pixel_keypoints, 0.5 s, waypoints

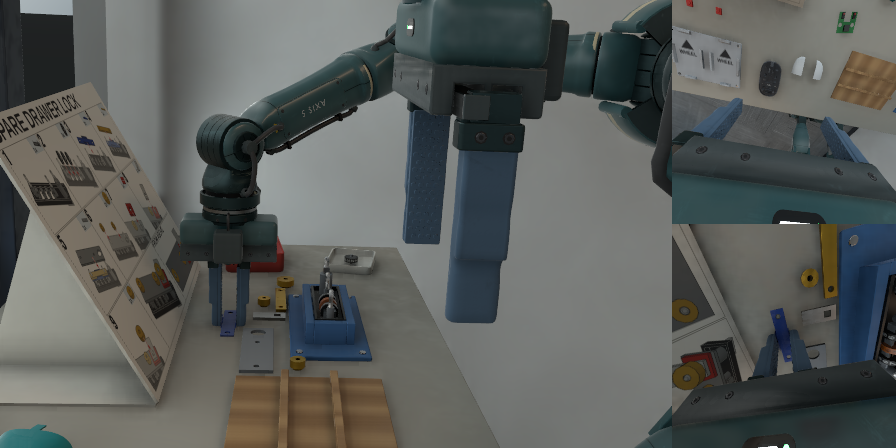R -129 109 948, -4 97 24, 100 2 8, 18. L 53 14 387, -5 97 25, -7 -25 97, 110. Base. Camera 360, 5 -97 -25

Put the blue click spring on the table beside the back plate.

R394490500371634500415634501 B500500500
